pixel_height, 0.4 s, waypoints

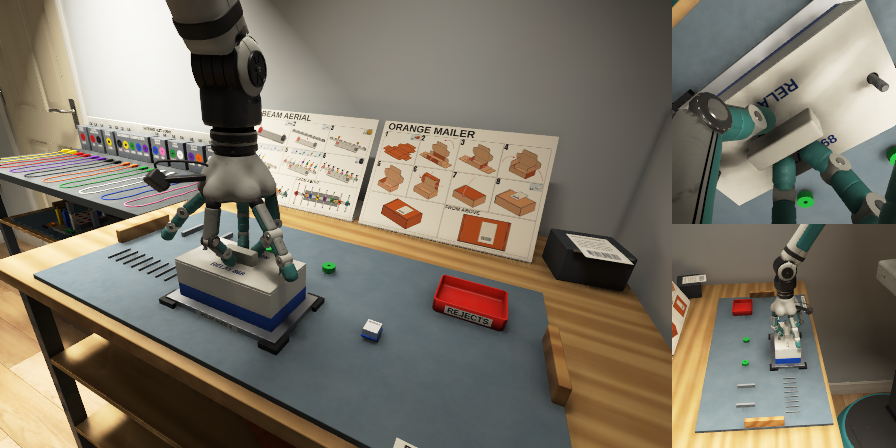R -131 234 440, 0 100 0, 44 0 90, 27, tips 0 -24 146, 112 -36 129, 12 16 146, -12 17 146, -112 -36 129. Base. Camera 338, 2 38 92, 100 -5 0

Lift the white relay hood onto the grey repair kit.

R241250105500500500498t500503501i501500500m499498501r501497501l500500500
